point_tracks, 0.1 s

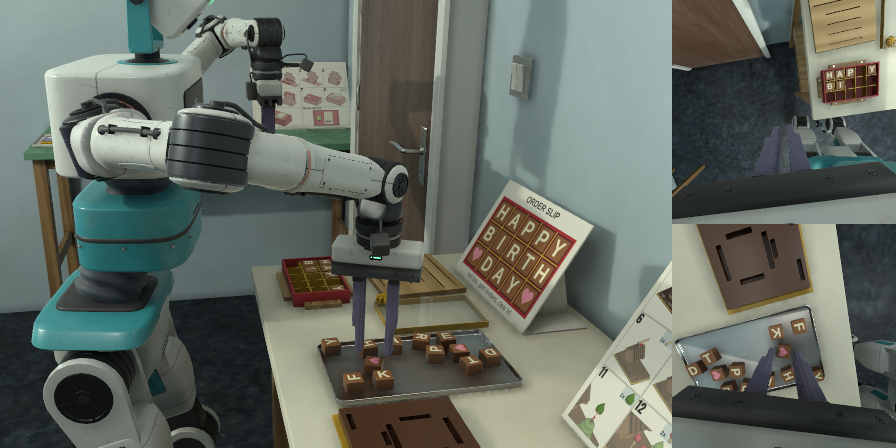R 58 183 1035, -2 94 33, -98 -8 18, 33. L -147 -151 1486, -1 94 33, 20 32 -92, 14. Base. Camera 562, 2 -95 -33
0: (376.3, 270.5, 0.995)
1: (390.5, 344.9, 1.030)
2: (355.9, 340.9, 1.039)
10: (266.7, 99.2, 1.447)
11: (268.7, 155.9, 1.471)
12: (267.0, 152.4, 1.502)
base: (0.000, 0.000, 0.000)

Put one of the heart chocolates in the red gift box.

0: (375.9, 272.7, 0.996)
1: (390.5, 347.1, 1.030)
2: (356.0, 343.2, 1.040)
10: (266.7, 99.1, 1.447)
11: (268.7, 155.9, 1.471)
12: (267.0, 152.4, 1.502)
